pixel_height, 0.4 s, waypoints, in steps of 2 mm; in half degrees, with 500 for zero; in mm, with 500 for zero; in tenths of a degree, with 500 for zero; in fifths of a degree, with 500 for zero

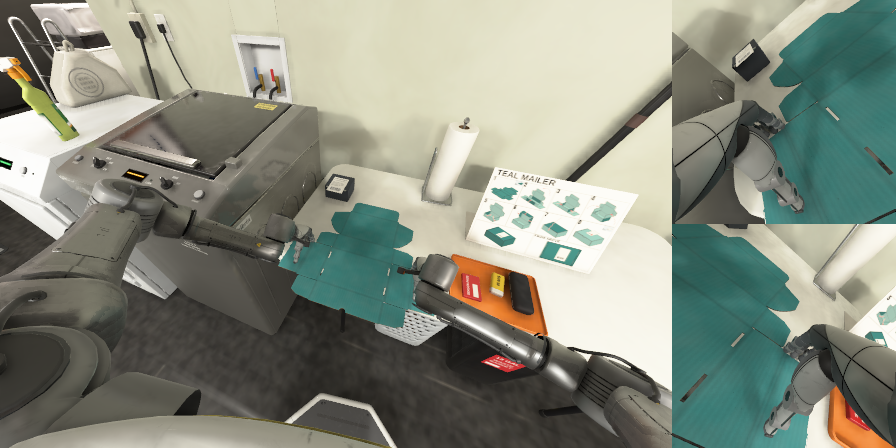R 275 704 395, -3 100 -8, 34 9 94, 104, tips 9 -10 133, 25 113 135, 6 112 135, -11 113 131. L -124 704 538, -3 100 -7, -34 -8 -94, 104, tips 9 10 133, 25 -112 135, 7 -113 136, -11 -113 131. Base. Head 11 46. Camera 1467, 0 72 69, 100 0 0

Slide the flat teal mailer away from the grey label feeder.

R413282381499498501500t500500500i500499500m500499501r500500500 L302251380498498501500t500500500i500499500m500503500 B500500500
